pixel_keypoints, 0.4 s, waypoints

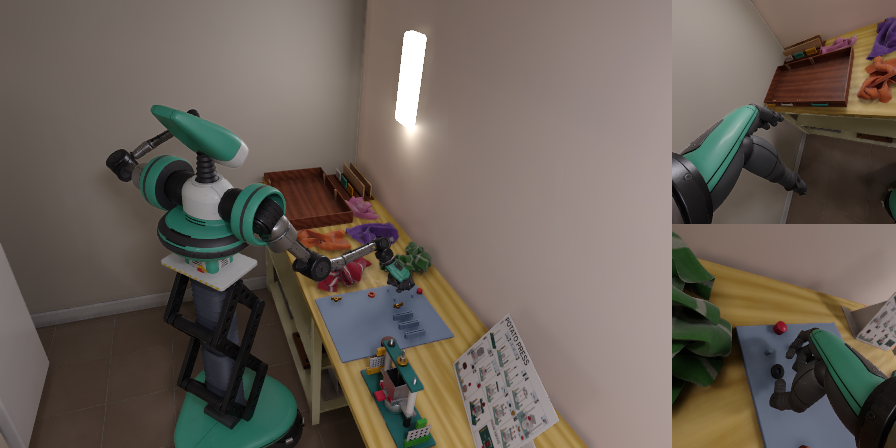R 264 269 1899, -4 86 51, 90 26 -36, 21, tips 17 22 107, 17 72 108, 6 44 74, -10 40 66, -21 39 60. L -500 -287 1971, -4 86 52, -50 43 -75, 96, tips 15 12 123, 21 -106 124, 4 -106 125, -13 -107 122, -28 -104 102. Base. Camera 2044, 4 -85 -52

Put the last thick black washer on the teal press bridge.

R564566506t500500500i501500500m500500500r500500500l500500500 L381360500 B500500500
